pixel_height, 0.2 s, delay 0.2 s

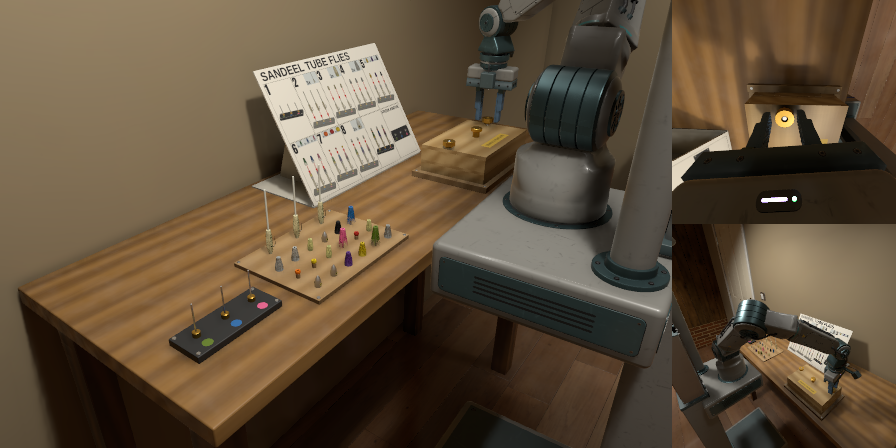R 371 381 1319, -1 100 1, 85 1 -53, 36. Base. Camera 480, -1 46 89, 100 3 0

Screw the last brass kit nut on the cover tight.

R487115098500444500500 B500500500
